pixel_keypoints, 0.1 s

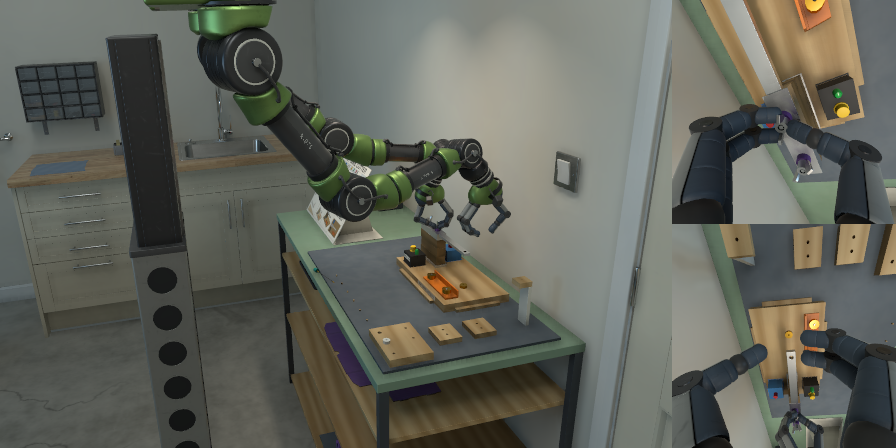R 389 27 1532, 3 94 34, -96 12 -25, 32, tips 0 -25 129, 12 24 130, -12 24 130. L 314 14 1793, 26 93 27, -94 17 31, 2, tips 0 10 128, 12 -10 131, -12 -7 130. Base. Camera 778, -3 -94 -34

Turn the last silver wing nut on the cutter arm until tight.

R647449500655512501635515499t500500500i500500500m500500500 L591451500597505499601504501t500501500i500499500m500499500 B500500500
